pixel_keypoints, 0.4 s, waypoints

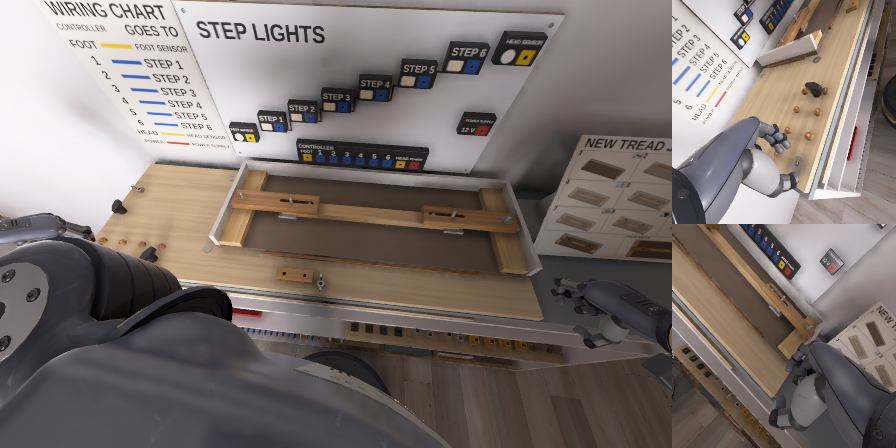R 427 172 460, 0 56 83, -15 -82 55, 22, tips 17 21 107, 17 72 108, 6 44 74, -10 40 66, -21 39 59. L -630 66 600, 0 56 83, -72 58 -38, 36, tips 15 -21 125, 23 -72 126, 7 -72 126, -10 -40 67, -21 -39 60. Base. Head 26 56. Camera 1469, 0 -56 -83

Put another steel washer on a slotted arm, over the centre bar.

R790604500734651504721621497t500500500i500500500m500500500r500500500l500500500 L201508539239555536261537530t500500500m500500500r499500500l500501499 B500500500 E499500
